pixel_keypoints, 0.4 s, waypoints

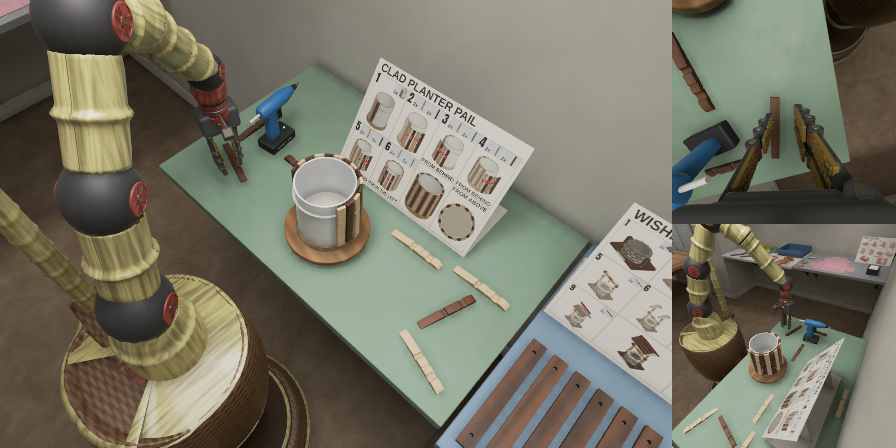R -270 -160 1222, 1 57 82, -87 42 -28, 32. Base. Camera 1001, 0 -55 -83

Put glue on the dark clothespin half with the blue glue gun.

R366296548405348515376375499 B500500500
